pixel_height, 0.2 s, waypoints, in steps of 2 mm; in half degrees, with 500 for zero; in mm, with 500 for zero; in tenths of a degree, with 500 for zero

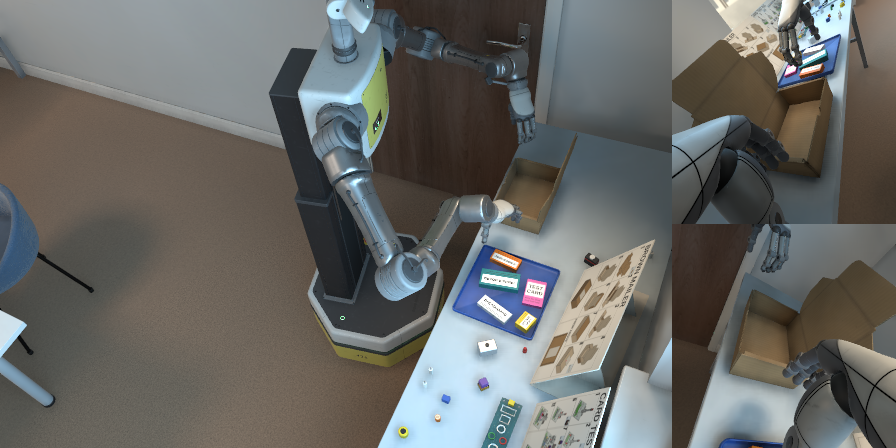R 237 1688 1209, -1 100 -1, 78 1 62, 104, tips 9 -10 133, 25 112 134, 6 113 135, -11 113 131. L 360 1670 1587, 0 100 0, -22 0 98, 75, tips 11 -5 134, 25 -96 136, 7 -97 135, -11 -97 131. Base. Camera 2587, -12 79 60, 99 15 0

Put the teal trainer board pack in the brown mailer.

R495236445498483497483t502511501i500488501m500491501r500491500 L517130458500500500501t500499500i500500500m500500500r500500500 B500500500
